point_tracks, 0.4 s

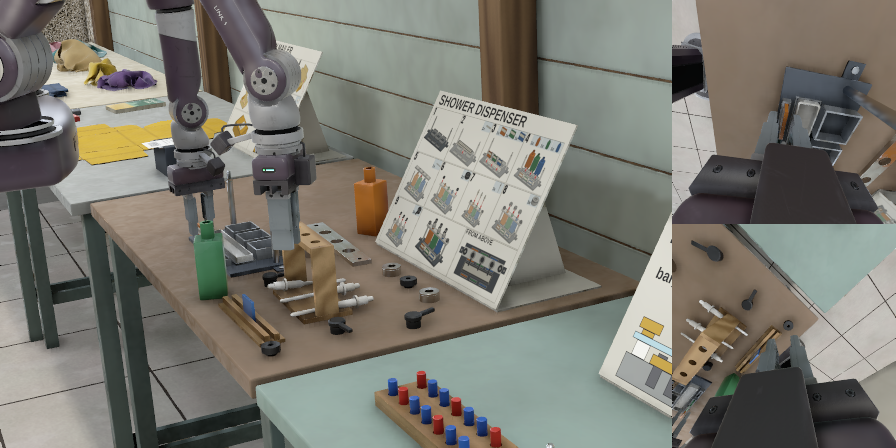R -68 19 1542, 7 96 27, -25 28 -93, 20. L -252 6 2102, 7 96 28, 92 -17 36, 20. Base. Camera 615, -7 -96 -28
0: (278.0, 151.7, 1.510)
1: (289.6, 232.6, 1.561)
2: (281.0, 241.1, 1.524)
10: (193.6, 164.2, 2.068)
11: (210.6, 224.6, 2.109)
12: (190.2, 228.3, 2.094)
base: (0.000, 0.000, 0.000)

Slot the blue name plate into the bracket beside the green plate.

0: (264.9, 162.5, 1.546)
1: (279.3, 240.8, 1.598)
2: (266.0, 250.1, 1.559)
10: (187.9, 146.5, 2.063)
11: (205.7, 207.5, 2.101)
12: (184.7, 210.8, 2.091)
